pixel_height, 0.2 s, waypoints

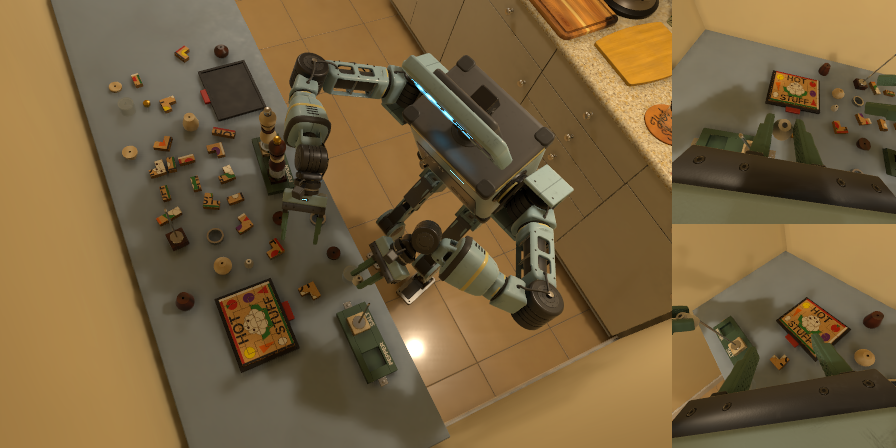R 33 1247 564, -9 64 -76, -99 -2 10, 73. L 188 1245 454, -70 64 -31, -40 0 92, 27. Base. Camera 1514, 9 90 44, 99 -10 0

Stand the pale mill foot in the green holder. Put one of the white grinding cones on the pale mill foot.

R299236267500500499500 L362285269500500499494 B500500500
